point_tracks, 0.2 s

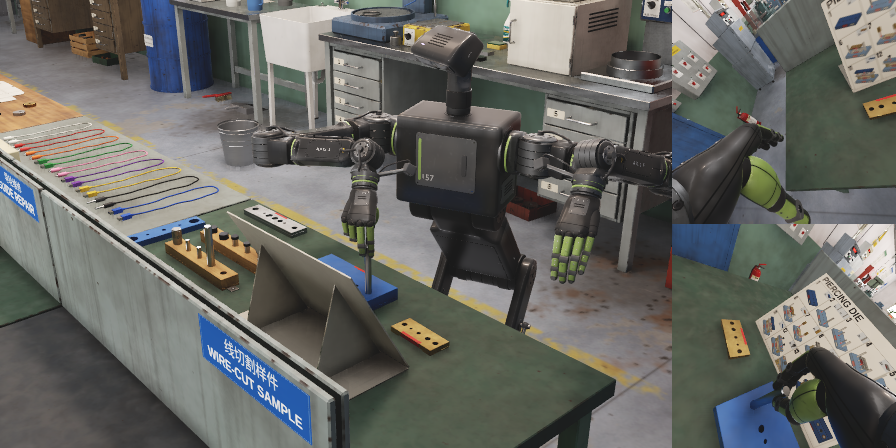R 73 59 1825, 3 93 38, -20 38 -90, 6, tips 15 34 124, 24 55 126, 7 57 125, -10 42 56, -22 42 51. L 458 78 1591, 3 91 41, 48 -37 79, 96, tips 15 12 123, 21 -106 124, 4 -106 125, -13 -107 122, -28 -104 102. Base. Camera 939, -3 -91 -41
0: (365.9, 199.7, 1.779)
1: (367.7, 246.4, 1.837)
2: (365.8, 251.0, 1.813)
3: (0.015, 0.034, 0.124)
4: (0.024, 0.055, 0.126)
5: (0.007, 0.057, 0.125)
6: (-0.010, 0.042, 0.056)
7: (-0.022, 0.042, 0.051)
10: (569.7, 206.7, 1.542)
11: (571.3, 250.5, 1.637)
12: (556.5, 274.1, 1.545)
13: (0.015, 0.012, 0.123)
14: (0.021, -0.106, 0.124)
15: (0.004, -0.106, 0.125)
16: (-0.013, -0.107, 0.122)
17: (-0.028, -0.104, 0.102)
base: (0.000, 0.000, 0.000)

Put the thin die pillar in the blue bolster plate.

0: (365.7, 201.5, 1.782)
1: (367.2, 248.6, 1.836)
2: (365.8, 252.2, 1.818)
3: (0.018, 0.055, 0.117)
4: (0.021, 0.043, 0.121)
5: (0.006, 0.047, 0.120)
7: (-0.021, 0.042, 0.050)
10: (569.6, 206.6, 1.543)
11: (571.3, 250.4, 1.637)
12: (556.4, 274.0, 1.545)
